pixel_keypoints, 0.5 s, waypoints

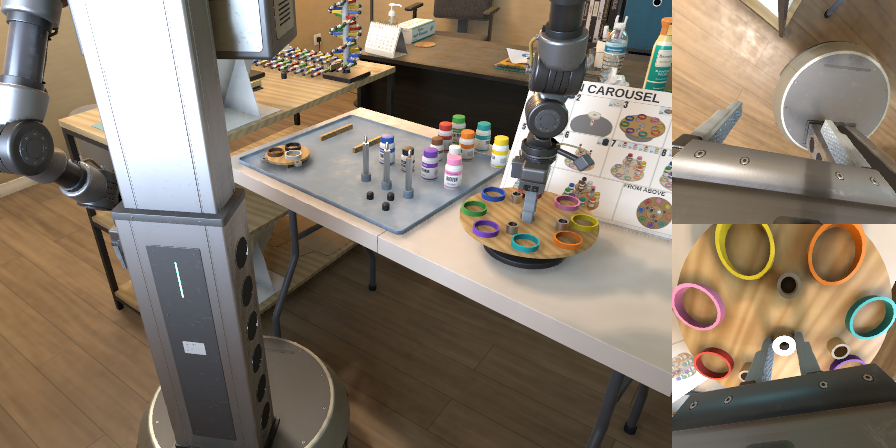R 394 -24 1124, 3 86 51, -42 48 -77, 29. L -480 106 1392, 7 81 58, 95 12 -28, 110. Base. Camera 1373, -3 -86 -51

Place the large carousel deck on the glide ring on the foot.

R699410505691484500689496510 L297504500 B500500500
